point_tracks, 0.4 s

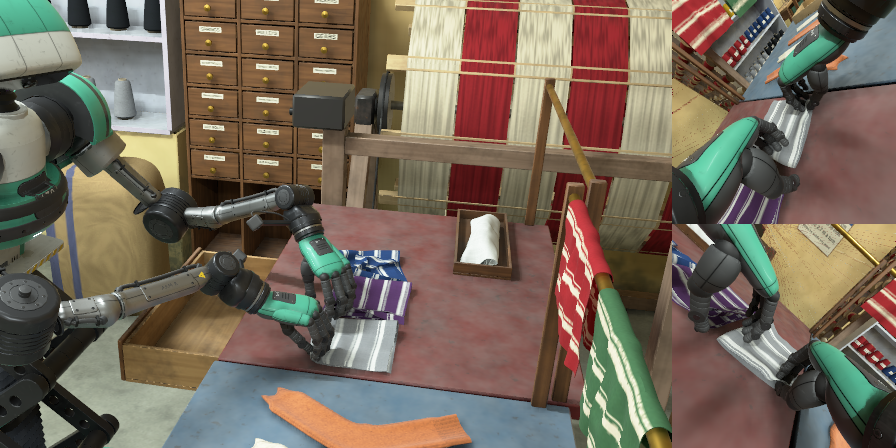R -41 218 1281, 28 88 39, 96 -28 -7, 1, tips 16 42 122, 21 58 125, 4 58 125, -12 53 122, -28 55 110. L -27 161 1382, 2 95 32, -58 -25 78, 45, tips 15 -17 125, 21 -77 126, 4 -77 125, -13 -78 121, -27 -80 109. Base. Camera 1513, 3 -92 -39
0: (290.8, 289.4, 1.235)
1: (306.0, 348.3, 1.282)
2: (317.3, 345.2, 1.281)
3: (0.016, 0.042, 0.122)
4: (0.021, 0.058, 0.125)
5: (0.004, 0.058, 0.125)
6: (-0.012, 0.053, 0.122)
7: (-0.028, 0.055, 0.110)
10: (318.8, 248.7, 1.344)
11: (311.2, 302.1, 1.408)
12: (330.6, 313.6, 1.357)
13: (0.015, -0.017, 0.125)
14: (0.021, -0.077, 0.126)
15: (0.004, -0.077, 0.125)
16: (-0.013, -0.078, 0.121)
17: (-0.027, -0.080, 0.109)
base: (0.000, 0.000, 0.000)

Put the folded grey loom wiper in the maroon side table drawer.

0: (291.4, 290.7, 1.236)
1: (306.6, 349.5, 1.283)
2: (317.5, 346.5, 1.281)
3: (0.016, 0.050, 0.119)
4: (0.020, 0.052, 0.123)
5: (0.004, 0.055, 0.124)
10: (319.0, 255.1, 1.348)
11: (311.1, 307.5, 1.413)
12: (330.3, 319.7, 1.362)
13: (0.015, -0.016, 0.125)
15: (0.004, -0.077, 0.126)
